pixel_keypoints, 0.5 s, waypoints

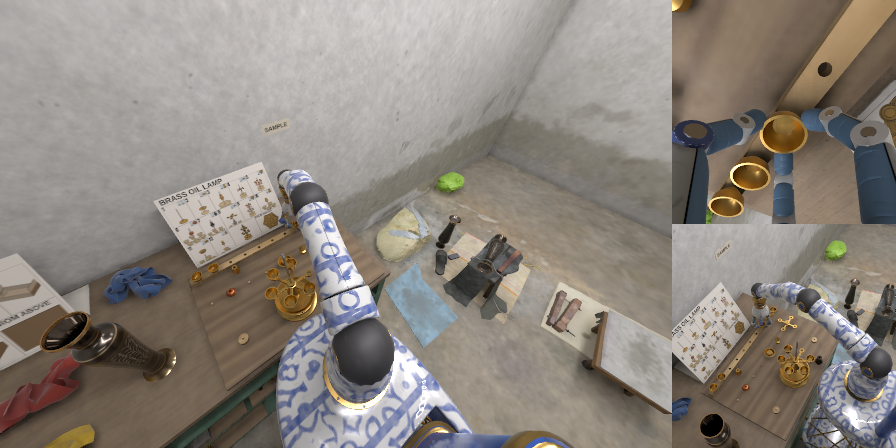R -181 2 1037, 0 67 75, -64 -57 51, 36, tips 0 -26 146, 22 12 146, -22 13 147. Base. Camera 826, 0 -66 -75

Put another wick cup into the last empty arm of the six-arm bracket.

R456467490462500495457493487t500508498i491495496m509495496
